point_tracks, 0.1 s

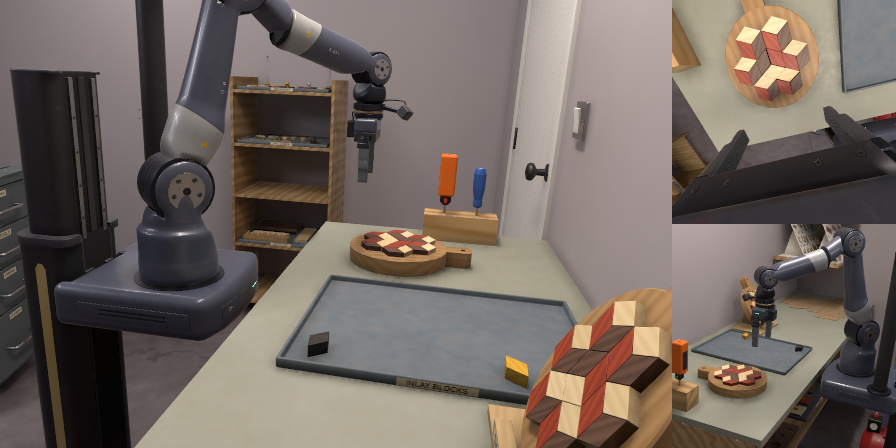R 67 -117 1181, -4 96 27, -17 26 -95, 110. Base. Camera 404, 4 -96 -27
0: (367.6, 117.0, 1.148)
1: (367.8, 166.4, 1.243)
2: (361.4, 176.2, 1.119)
base: (0.000, 0.000, 0.000)

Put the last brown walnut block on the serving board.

done
